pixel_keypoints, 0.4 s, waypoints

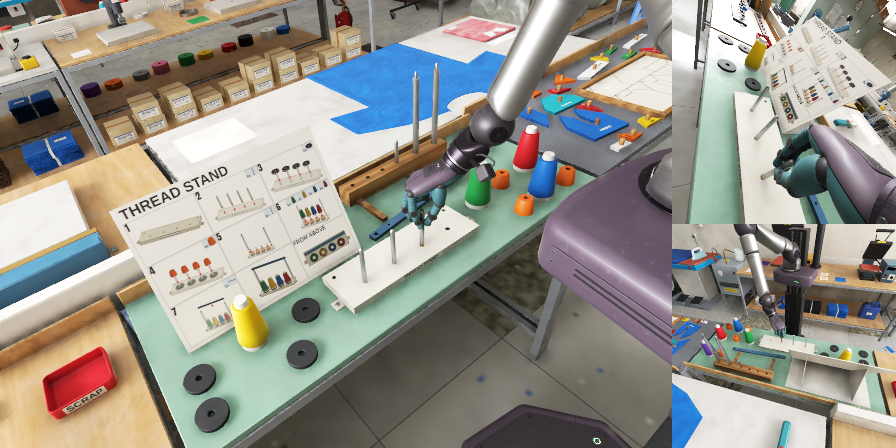R 183 -6 910, 7 78 62, -100 2 9, 1, tips 15 38 124, 23 53 125, 6 55 125, -10 42 57, -22 41 52. Base. Camera 690, -11 -76 -64

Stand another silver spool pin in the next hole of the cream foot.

R589422501592495500578495501t500495500i500504500m500504500r500500500l500500500 B500500500
